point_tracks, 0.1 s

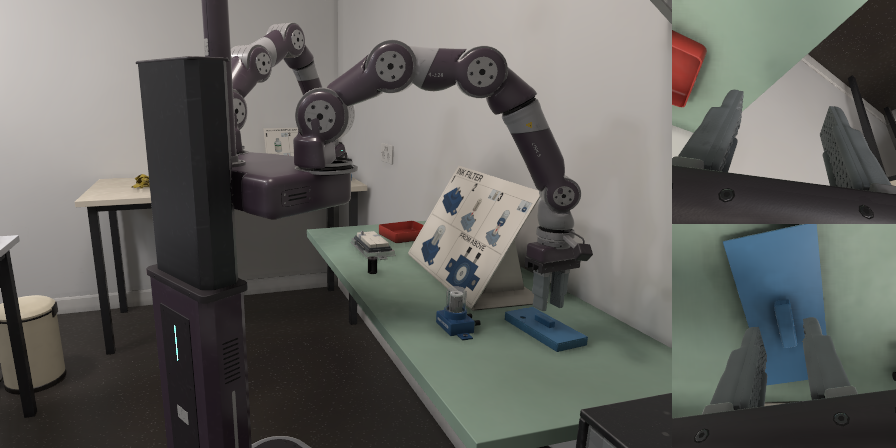R 428 156 1039, 1 97 25, -94 10 -34, 32. L 6 -156 1750, 22 82 53, -71 -23 66, 63. Base. Camera 1284, -1 -97 -25
0: (553.3, 243.5, 1.009)
1: (557.7, 298.7, 1.048)
2: (537.2, 302.5, 1.030)
10: (328.5, 144.9, 1.687)
11: (328.0, 174.8, 1.778)
12: (345.6, 178.9, 1.722)
base: (0.000, 0.000, 0.000)

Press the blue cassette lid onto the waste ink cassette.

0: (550.1, 255.2, 1.019)
1: (554.1, 309.3, 1.059)
2: (533.7, 313.2, 1.041)
10: (328.6, 144.9, 1.687)
11: (328.1, 174.8, 1.777)
12: (345.7, 178.9, 1.722)
